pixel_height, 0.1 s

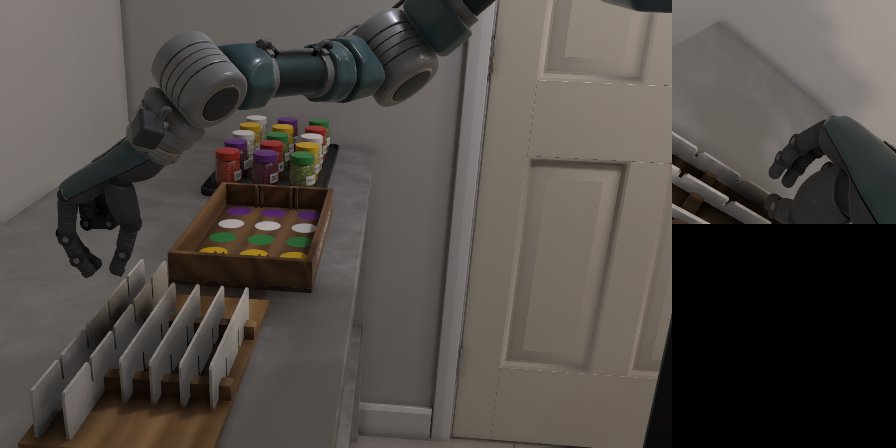R -235 317 698, -1 100 0, -100 -1 9, 12, tips 15 33 124, 24 60 125, 6 60 125, -10 40 66, -21 39 60. Base. Camera 446, 1 36 93, 100 -3 0

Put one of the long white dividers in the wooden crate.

R092278106500500500500t500500500i500501501m500500500r500500499l501500500 B500500500
